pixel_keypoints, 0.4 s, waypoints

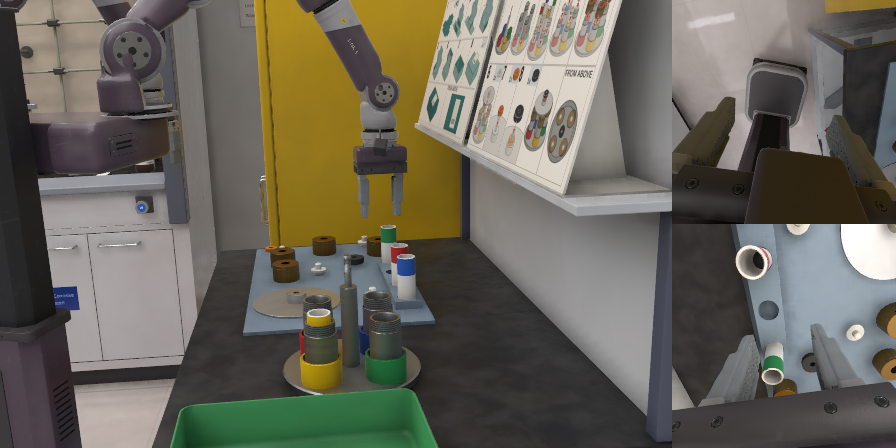R 86 -27 1364, 3 97 22, -99 6 -13, 52. L -419 -153 1638, 4 97 23, 96 3 -29, 94. Base. Camera 442, -4 -97 -23

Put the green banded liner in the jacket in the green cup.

R549388559568473559534476559 L314322500341400500298400500 B500500500
